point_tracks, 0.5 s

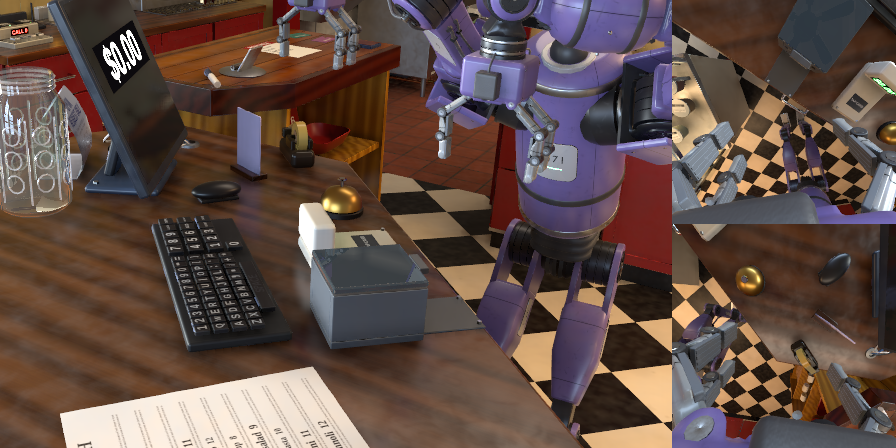R -44 -326 1703, -6 92 39, -87 -24 43, 127. L 225 -85 1253, -5 92 39, -87 -23 43, 128. Camera 759, 5 -92 -39
0: (315.8, -1.3, 1.657)
1: (344.9, 65.8, 1.671)
2: (281.9, 54.5, 1.734)
10: (497.5, 85.3, 1.206)
11: (441.0, 155.6, 1.285)
12: (536.5, 175.8, 1.221)

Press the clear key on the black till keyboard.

0: (285.8, 16.1, 1.597)
1: (290.9, 82.6, 1.625)
2: (264.5, 75.8, 1.648)
10: (497.3, 85.7, 1.206)
11: (440.8, 156.0, 1.285)
12: (536.3, 176.2, 1.221)
